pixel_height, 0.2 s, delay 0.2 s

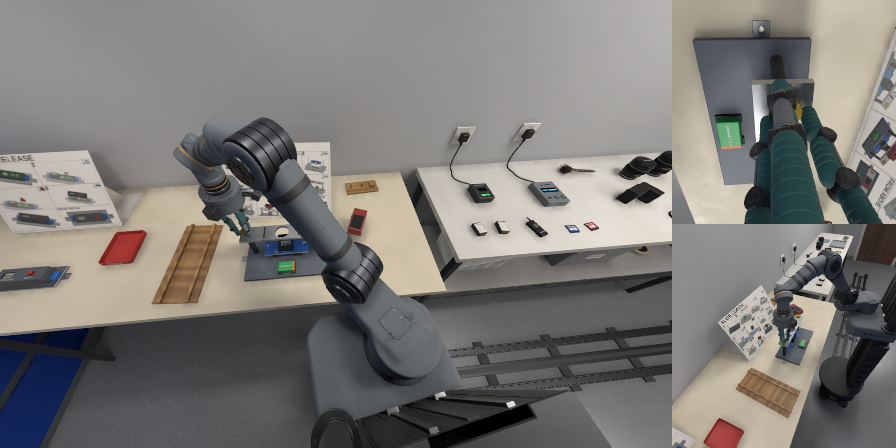R -301 604 420, 1 100 1, -75 0 66, 28. Base. Head -13 54. Camera 760, 0 80 59, 100 0 0

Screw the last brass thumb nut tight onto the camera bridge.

R243230156500596501495 B500500500
